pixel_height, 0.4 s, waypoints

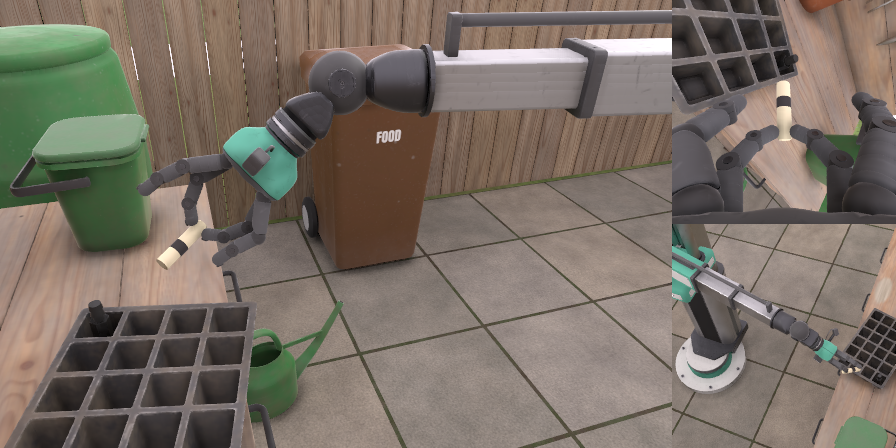R -171 327 545, -71 66 -24, -70 -67 23, 103, tips 18 -44 147, 18 75 145, -18 13 145, -18 -13 145. Camera 471, 0 51 86, 100 0 0

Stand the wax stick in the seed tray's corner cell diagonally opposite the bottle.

R213235143551450517501t500500500i500500500m500486494r500514494
